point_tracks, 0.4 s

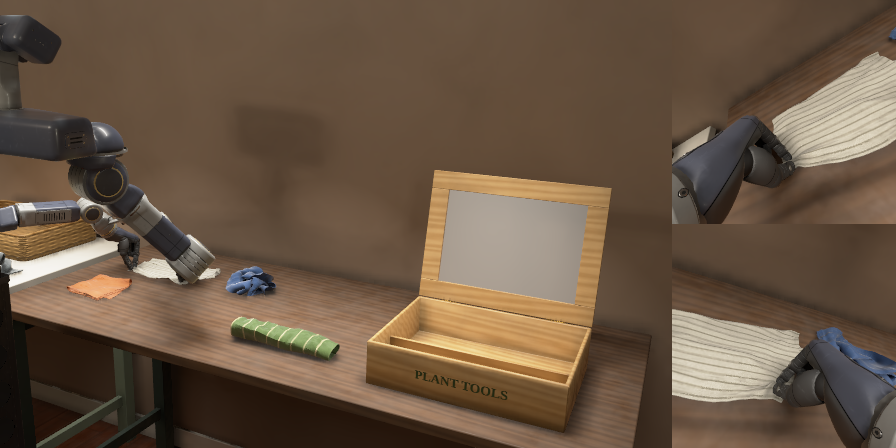R -462 163 2121, -20 87 45, 72 -18 67, 0, tips 16 38 125, 17 51 126, 6 45 63, -10 43 56, -22 42 51. L -648 132 2226, 14 97 19, -46 23 -86, 0, tips 15 -36 124, 17 -51 125, 6 -45 63, -10 -43 56, -22 -42 51. Base. Camera 1538, 2 -97 -25
0: (187.4, 242.7, 2.067)
1: (180.3, 277.4, 2.114)
2: (186.0, 275.8, 2.127)
3: (0.016, 0.038, 0.125)
4: (0.017, 0.051, 0.126)
5: (0.006, 0.045, 0.063)
6: (-0.010, 0.043, 0.056)
7: (-0.022, 0.042, 0.051)
10: (124.7, 227.7, 2.203)
11: (129.9, 265.1, 2.218)
12: (134.3, 263.3, 2.235)
13: (0.015, -0.036, 0.124)
14: (0.017, -0.051, 0.125)
15: (0.006, -0.045, 0.063)
16: (-0.010, -0.043, 0.056)
17: (-0.022, -0.042, 0.051)
base: (0.000, 0.000, 0.000)

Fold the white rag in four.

0: (188.7, 236.5, 2.069)
1: (181.7, 271.3, 2.116)
2: (187.3, 269.8, 2.129)
3: (0.016, 0.058, 0.118)
4: (0.020, 0.033, 0.118)
6: (-0.011, 0.043, 0.056)
7: (-0.021, 0.042, 0.051)
10: (125.8, 221.8, 2.205)
11: (130.9, 259.2, 2.219)
12: (135.4, 257.5, 2.236)
13: (0.017, -0.053, 0.118)
14: (0.021, -0.032, 0.117)
17: (-0.021, -0.042, 0.051)
